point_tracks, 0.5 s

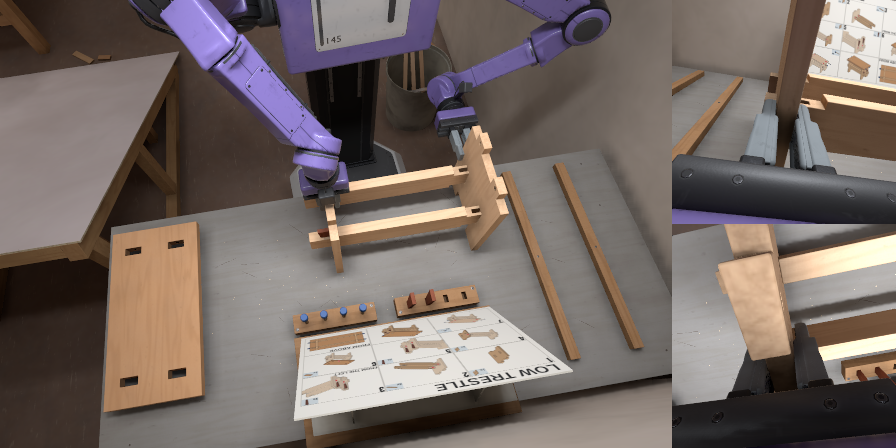R -16 -50 925, 8 38 92, 98 -18 -2, 23. L 322 -176 1027, 14 90 -42, -99 15 -1, 18. Base. Camera 1031, -4 -39 -92
0: (321.9, 174.7, 0.815)
1: (318.6, 202.4, 0.926)
2: (337.5, 199.0, 0.925)
10: (452.3, 114.1, 1.078)
11: (457.5, 153.1, 1.027)
12: (472.4, 150.9, 1.027)
base: (0.000, 0.000, 0.000)

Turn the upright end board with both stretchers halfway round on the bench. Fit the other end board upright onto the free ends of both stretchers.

0: (319.9, 173.5, 0.812)
1: (323.6, 200.4, 0.923)
2: (332.4, 198.7, 0.922)
10: (439.4, 116.4, 1.078)
11: (447.5, 154.4, 1.025)
12: (455.6, 153.2, 1.026)
